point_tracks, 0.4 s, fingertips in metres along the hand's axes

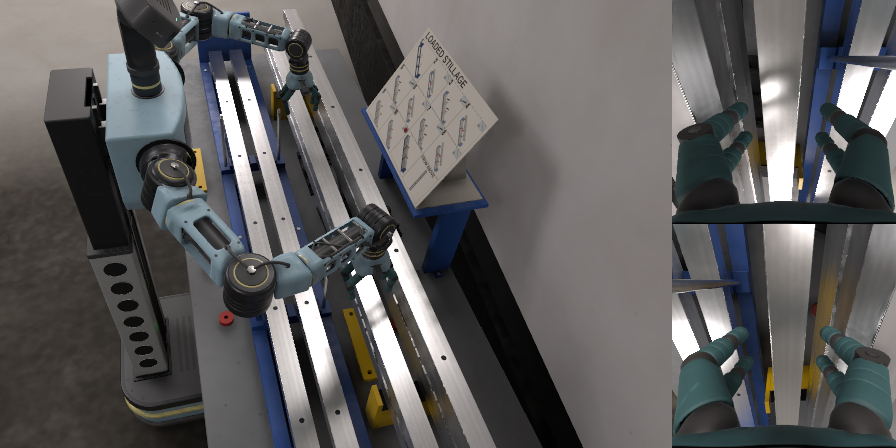R 77 146 1303, -3 66 75, 96 -18 20, 74, tips 19 -45 131, 19 46 131, -19 46 131, -19 -45 131. L -116 -383 1766, -3 66 75, -96 18 -20, 75, tips 19 46 131, 19 -45 131, -19 -45 131, -19 45 131. Base. Camera 1265, 8 -67 -74
0: (370.9, 253.0, 1.213)
1: (348.1, 288.1, 1.293)
2: (385.7, 280.2, 1.312)
3 thumb: (0.019, -0.045, 0.131)
4 index: (0.019, 0.046, 0.131)
5 middle: (-0.019, 0.046, 0.131)
6 ring: (-0.019, -0.045, 0.131)
10: (298.5, 72.8, 1.676)
11: (285.0, 107.0, 1.757)
12: (313.5, 102.9, 1.776)
13 thumb: (0.019, 0.046, 0.131)
14 index: (0.019, -0.045, 0.131)
15 middle: (-0.019, -0.045, 0.131)
16 ring: (-0.019, 0.045, 0.131)
base: (0.000, 0.000, 0.000)

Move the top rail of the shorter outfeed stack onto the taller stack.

0: (370.3, 265.3, 1.248)
1: (348.1, 298.7, 1.329)
2: (384.6, 290.8, 1.347)
4 index: (0.019, 0.045, 0.131)
5 middle: (-0.019, 0.045, 0.131)
6 ring: (-0.019, -0.045, 0.132)
10: (299.0, 85.7, 1.711)
11: (285.7, 118.6, 1.792)
12: (313.6, 114.5, 1.810)
13 thumb: (0.019, 0.045, 0.131)
16 ring: (-0.019, 0.046, 0.131)
